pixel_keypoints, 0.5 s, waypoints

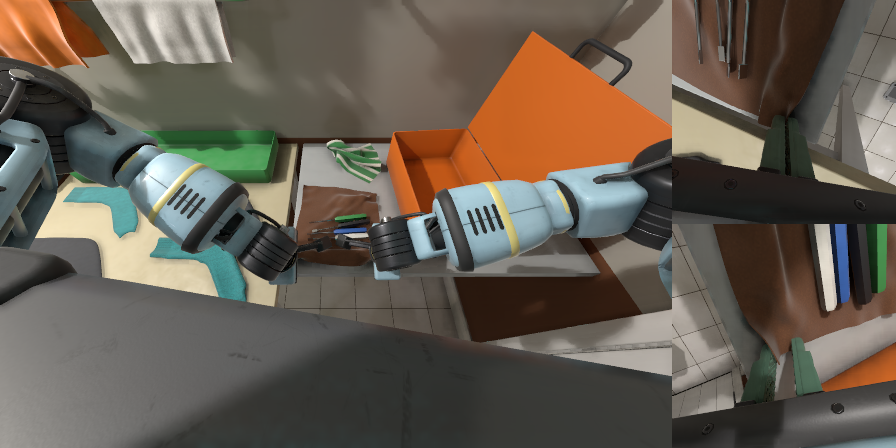R 109 76 553, 9 20 97, -2 -98 21, 18. L -106 84 551, -1 21 98, 2 98 -21, 2. Base. Head 9 57. Camera 1307, 0 -54 -84

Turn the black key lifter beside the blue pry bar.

R546522451540548458539524462 L445545500456554501456545499 B500500500 E500500
